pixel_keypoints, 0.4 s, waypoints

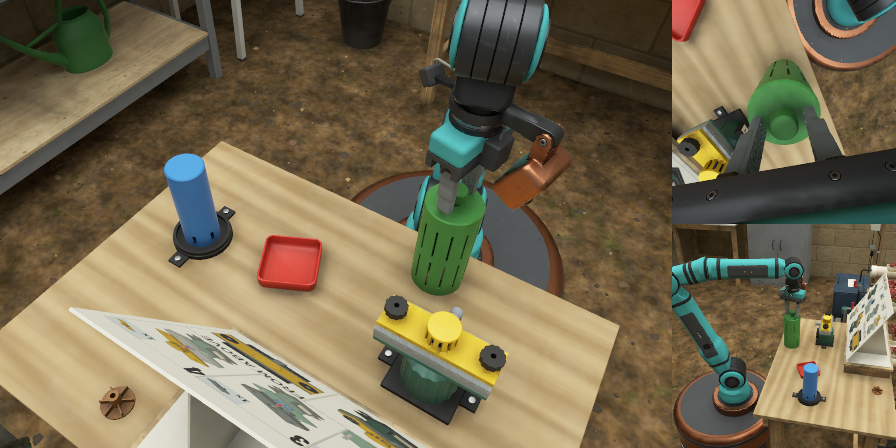R 159 -40 712, -1 65 76, 71 -53 46, 41. Camera 695, 1 -65 -76

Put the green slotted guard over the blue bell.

R640333488612455498630433482
